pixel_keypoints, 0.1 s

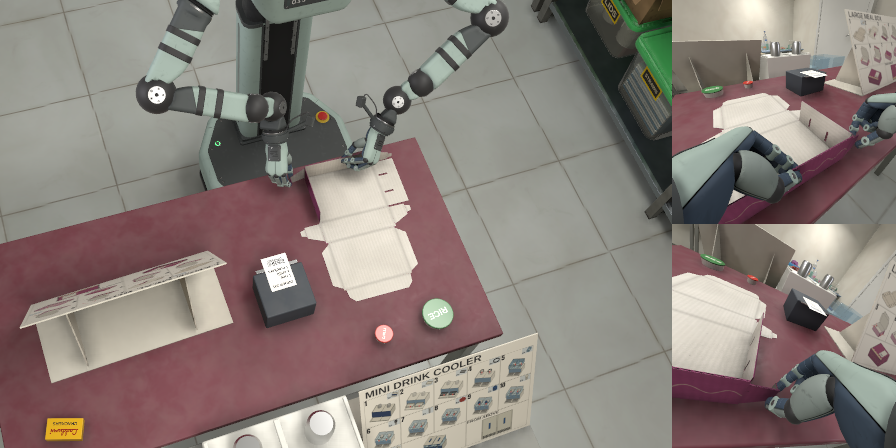R -117 -112 2108, 24 48 85, -18 88 -45, 3, tips 12 28 105, 13 50 105, 5 37 63, -8 34 55. L 25 -158 2122, -78 33 54, -18 -93 31, 0, tips 14 -30 103, 17 -37 104, 4 -39 102, -10 -39 102. Base. Camera 1876, 11 -43 -90

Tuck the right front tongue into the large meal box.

R443402497458435497457443499t501501500i500500500m500500500r500500500 L547379501508400502510411502t504468482i497521487m500507496r501503499 B500500500
